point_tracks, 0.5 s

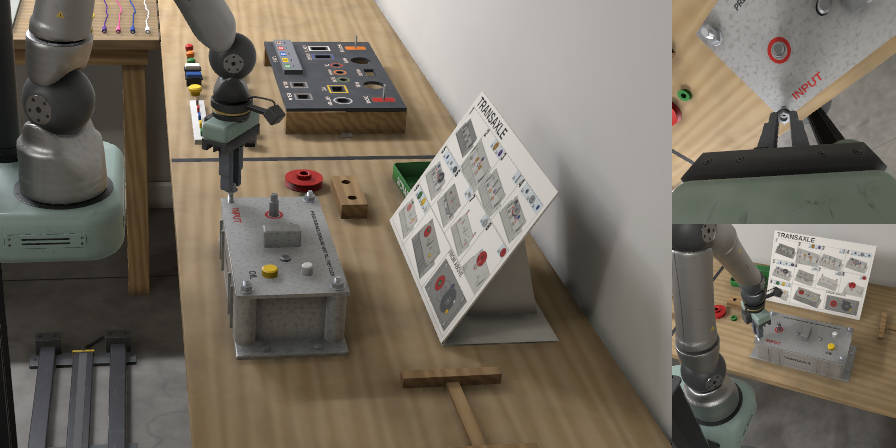R -180 -74 1915, -6 89 46, -45 39 -80, 16. Camera 957, 6 -89 -46
0: (230.7, 114.6, 1.860)
1: (235.2, 176.2, 1.930)
2: (224.2, 183.7, 1.901)

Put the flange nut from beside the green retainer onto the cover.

0: (230.7, 117.7, 1.863)
1: (232.9, 180.7, 1.926)
2: (226.6, 185.0, 1.910)
